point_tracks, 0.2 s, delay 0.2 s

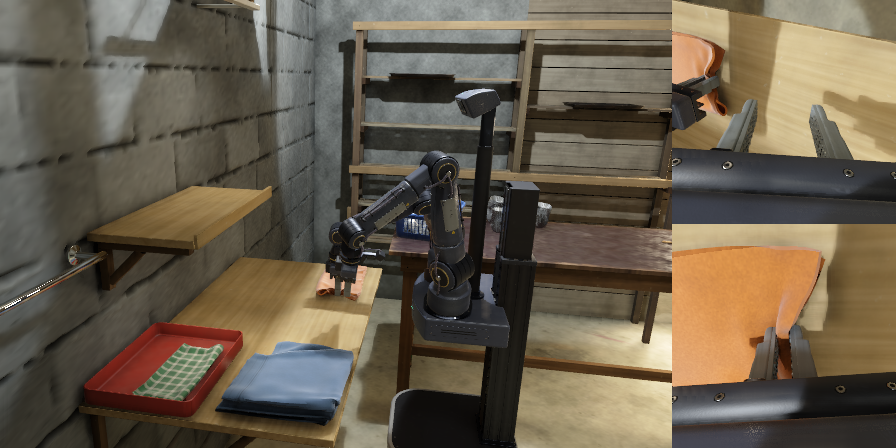R 8 244 1914, -1 94 34, -13 33 -93, 11. L 39 196 1668, -4 75 66, -14 65 -75, 50. Base. Camera 770, 2 -96 -27
0: (337.6, 259.9, 1.874)
1: (337.6, 288.5, 1.929)
2: (336.5, 292.3, 1.900)
10: (349.8, 258.1, 1.590)
11: (346.1, 293.4, 1.642)
12: (348.8, 277.0, 1.695)
base: (0.000, 0.000, 0.000)

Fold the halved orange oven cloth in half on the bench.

0: (337.9, 257.0, 1.879)
1: (337.9, 286.1, 1.930)
2: (337.0, 289.1, 1.907)
10: (349.8, 258.1, 1.590)
11: (346.0, 293.4, 1.642)
12: (348.8, 277.0, 1.695)
